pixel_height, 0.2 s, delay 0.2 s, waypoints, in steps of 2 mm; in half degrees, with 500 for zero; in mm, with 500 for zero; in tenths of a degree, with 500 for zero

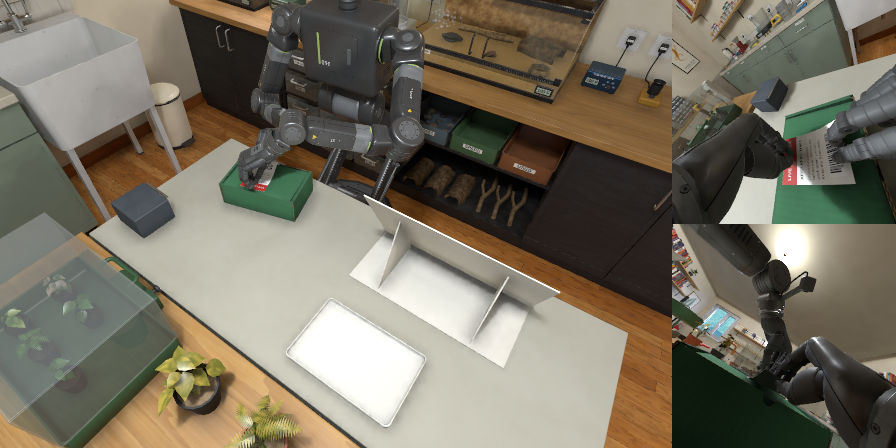R -201 754 933, -33 36 -87, -12 -93 -34, 0, tips 15 41 124, 24 51 125, 5 53 125, -10 43 56, -22 42 51. L -230 757 850, -11 99 -1, 99 11 9, 0, tips 15 -42 124, 22 -51 126, 4 -50 125, -12 -51 121, -27 -53 109. Base. Camera 1660, 1 75 67, 100 -1 0

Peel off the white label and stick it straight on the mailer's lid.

R266159453501499499501t501513495i498493497m500495496r500500500l501499501 L254181445500500500500t501497499i499503499m500501500r500500500l500500500 B500501500
